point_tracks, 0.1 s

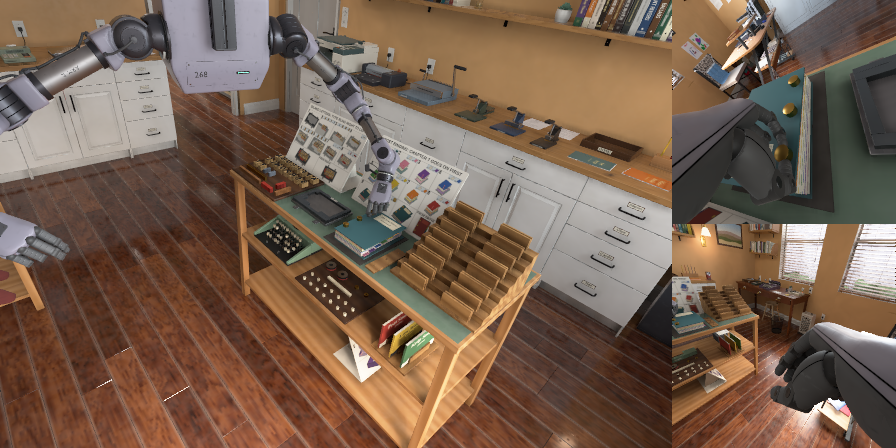R -592 54 826, 26 49 83, 91 18 -39, 14, tips 15 32 125, 22 62 125, 5 61 126, -11 40 66, -27 37 60. L 143 -35 1526, -7 82 57, 32 -52 79, 6, tips 15 -31 108, 22 -60 109, 5 -45 63, -12 -42 56, -28 -39 51. Base. Camera 867, 8 -82 -56
0: (0.4, 220.4, 0.726)
1: (50.5, 246.9, 0.833)
2: (60.6, 250.2, 0.820)
3: (0.015, 0.032, 0.125)
4: (0.022, 0.062, 0.125)
5: (0.005, 0.061, 0.126)
6: (-0.011, 0.040, 0.066)
7: (-0.027, 0.037, 0.060)
10: (375.6, 187.2, 1.458)
11: (372.4, 212.3, 1.537)
12: (370.8, 215.7, 1.516)
13: (0.015, -0.031, 0.108)
14: (0.022, -0.060, 0.109)
15: (0.005, -0.045, 0.063)
16: (-0.012, -0.042, 0.056)
17: (-0.028, -0.039, 0.051)
base: (0.000, 0.000, 0.000)

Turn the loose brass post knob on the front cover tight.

0: (0.5, 220.5, 0.726)
1: (50.7, 247.0, 0.833)
2: (60.7, 250.2, 0.820)
4: (0.022, 0.062, 0.126)
6: (-0.012, 0.040, 0.066)
10: (375.9, 187.2, 1.456)
11: (373.4, 213.2, 1.530)
12: (369.9, 214.9, 1.518)
13: (0.017, -0.045, 0.102)
14: (0.021, -0.048, 0.102)
16: (-0.012, -0.043, 0.056)
17: (-0.028, -0.040, 0.051)
